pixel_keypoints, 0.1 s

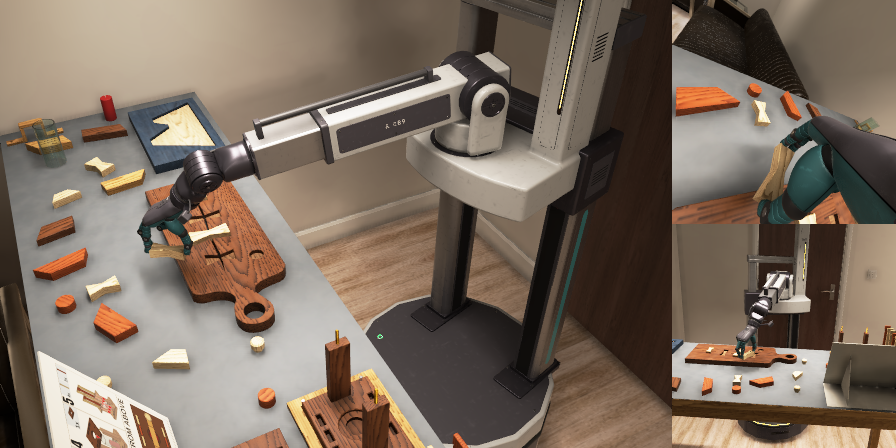R -374 52 1467, 3 79 62, -98 -9 16, 73, tips 15 2 122, 24 89 123, 6 91 123, -8 29 66, -16 30 57. Base. Camera 1018, -2 -79 -61

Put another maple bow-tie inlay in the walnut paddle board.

R330442535358506537324507529t500516500i499487501m500496500r500500497l500501500 B500500500
